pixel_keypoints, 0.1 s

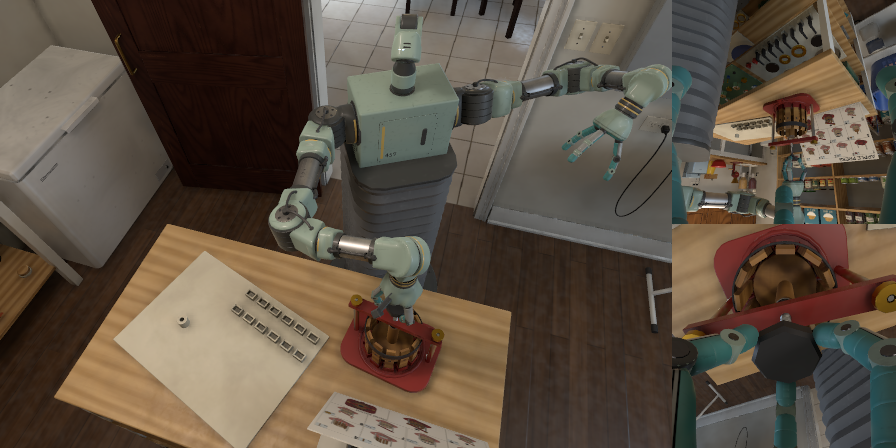R 152 203 1074, 4 58 81, -33 -76 56, 50, tips 0 -31 146, 29 17 146, -29 19 146. L 687 -179 1223, -45 74 50, 82 56 -8, 142, tips 0 82 147, 71 -41 147, -71 -41 147. Base. Camera 1279, -4 -58 -81

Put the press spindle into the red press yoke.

R563586502556635506564608497t500508497i479493493m522492492 L776348500768427500718379500 B500500500
